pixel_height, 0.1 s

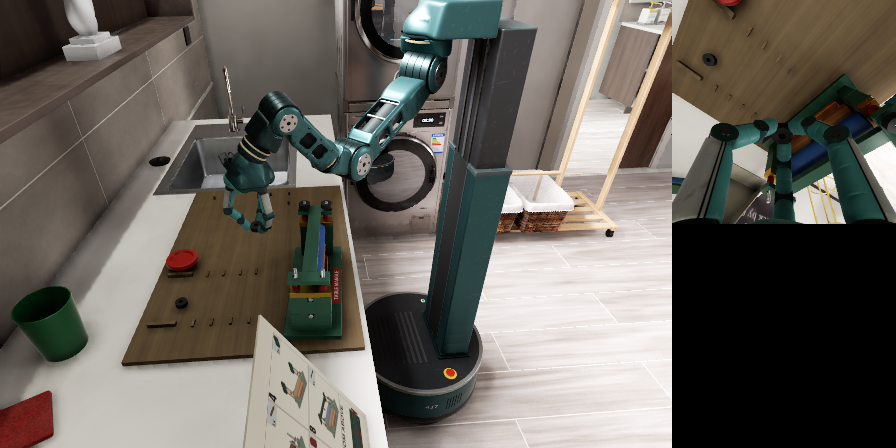R -181 481 724, -1 100 -2, 97 2 25, 19, tips 0 -18 151, 13 7 152, -19 11 152. Base. Camera 672, -1 56 83, 100 2 0

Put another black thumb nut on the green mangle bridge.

R274228205501484499485t500510496i485494492m519492490 B500500500
